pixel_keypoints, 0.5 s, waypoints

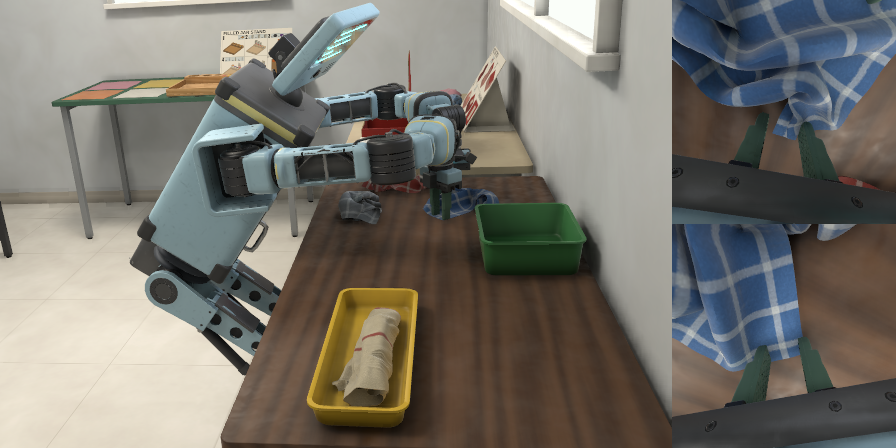R 268 -30 1818, 6 93 36, 52 28 -81, 31. L 310 -82 1947, 6 93 36, -99 3 10, 33. Base. Camera 645, -6 -93 -35

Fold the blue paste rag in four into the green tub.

R602416501599480498607486504 L611393501603456501619455501 B500500500
